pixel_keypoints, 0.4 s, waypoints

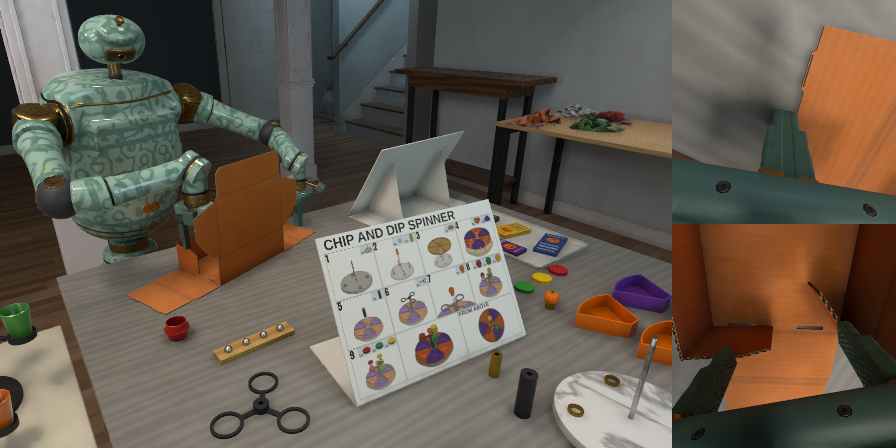R -346 59 1231, 2 92 39, 94 11 -31, 92. L -125 -4 1568, 1 92 39, -57 33 -75, 0. Base. Camera 617, -1 -92 -39

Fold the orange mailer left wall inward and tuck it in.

R362476504348534506387544505 L459437490458490490462487490 B500500500
